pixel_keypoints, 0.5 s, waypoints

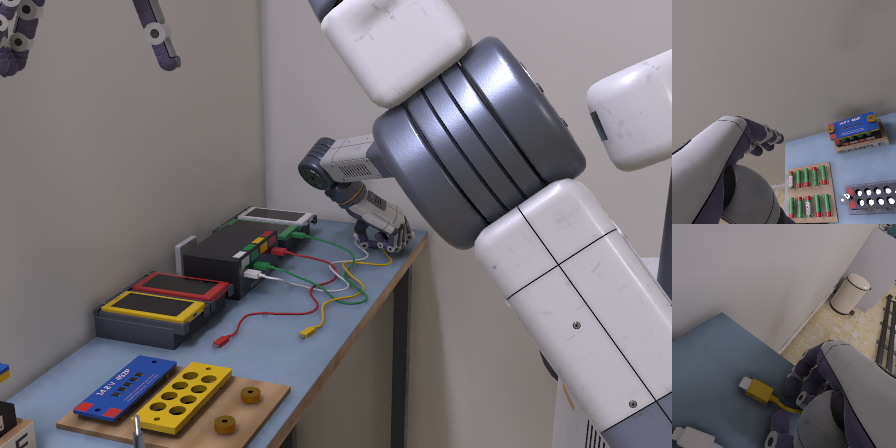R 91 51 1545, 3 83 55, 99 3 -10, 8, tips 17 30 107, 18 63 108, 6 44 74, -10 40 66, -21 39 60. L -188 -129 628, 0 95 32, 100 -1 4, 96, tips 15 12 123, 21 -106 124, 4 -106 125, -13 -107 122, -28 -104 102. Base. Camera 1337, 0 -95 -32

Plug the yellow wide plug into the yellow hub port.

R549461506538542504556541507t500500500i499501500m500500500r500500500l500500500 L239082500 B500500500
